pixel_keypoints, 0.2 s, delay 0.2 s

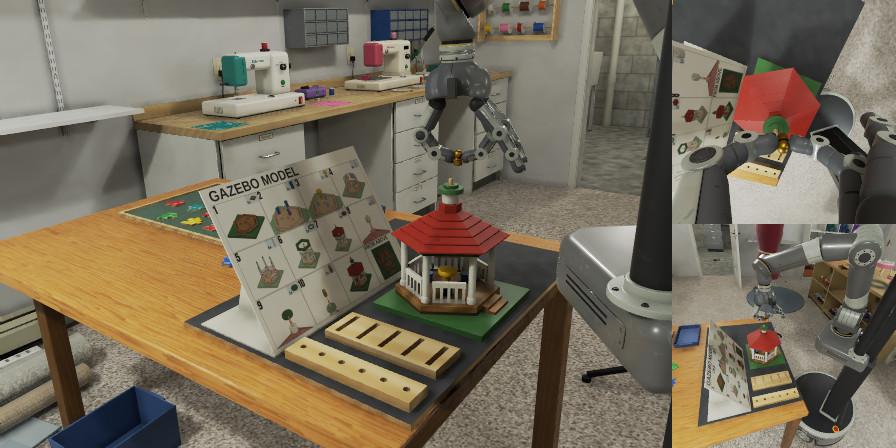R 223 -115 1040, 8 94 32, 93 4 -36, 11, tips 0 -19 157, 30 105 171, 0 15 160, -30 105 171. Base. Camera 527, -4 -94 -33

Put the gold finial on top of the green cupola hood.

R614310496609410493620410497t500502499i500500500m500496498r500500500 B500500500
